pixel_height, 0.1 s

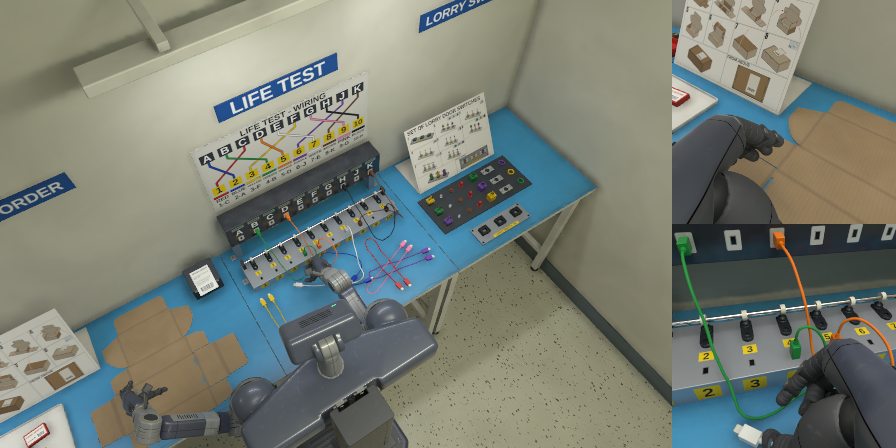R -191 1755 904, -56 83 -1, -1 1 100, 12, tips 14 28 125, 15 66 126, 6 43 74, -10 40 66, -21 39 60. L -696 1675 464, 10 77 63, 99 0 -15, 96, tips 15 12 123, 21 -106 124, 4 -106 125, -13 -107 122, -28 -104 102. Base. Camera 1855, -4 84 54, 100 5 0

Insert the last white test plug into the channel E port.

R304280069501509510500t500500500i499499500m500500500r500500500l500500500 L146386180
